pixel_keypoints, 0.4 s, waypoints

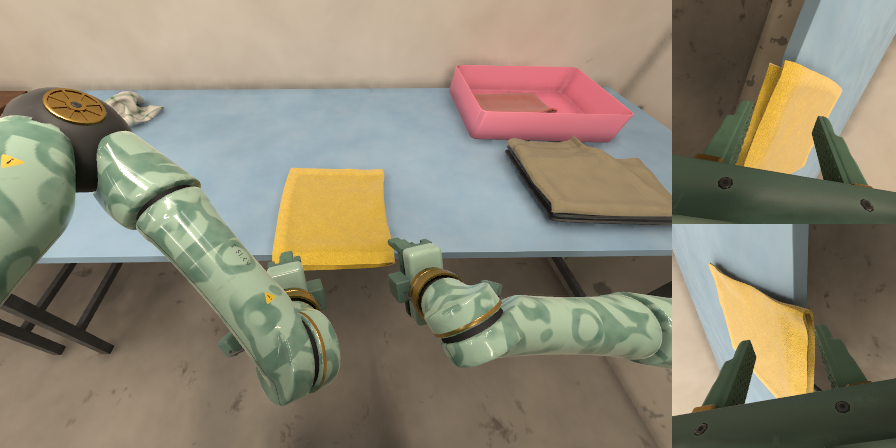R 111 65 500, -16 -20 97, 18 96 22, 56. L -78 88 483, -18 -21 96, -17 -96 -24, 56. Base. Head 0 50. Camera 486, 0 -64 -77

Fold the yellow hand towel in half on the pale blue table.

R559660596550554525546600568 L437656654446552572450596612 B500500500
